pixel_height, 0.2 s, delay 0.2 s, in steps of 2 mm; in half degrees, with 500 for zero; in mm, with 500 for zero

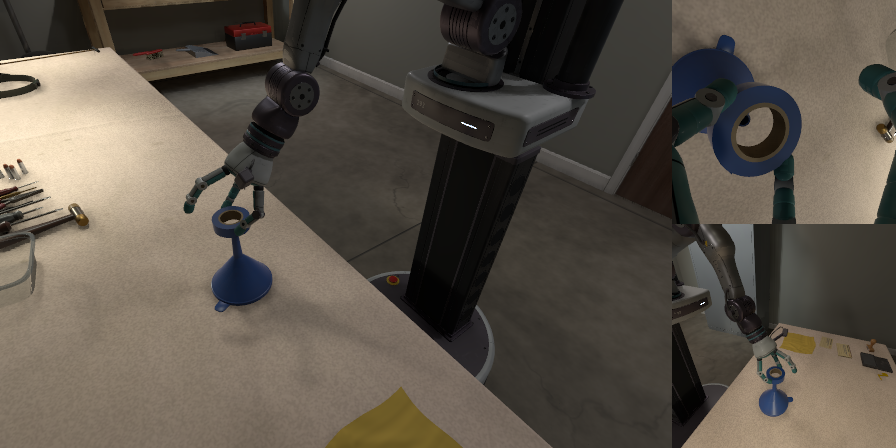R -171 393 507, -50 82 -30, -79 -29 53, 76, tips 0 -39 123, 48 28 123, -35 20 123. Camera 1304, 2 62 78, 100 -4 0

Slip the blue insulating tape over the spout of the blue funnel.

R224219449500500500485t500511498i500500500m515492497
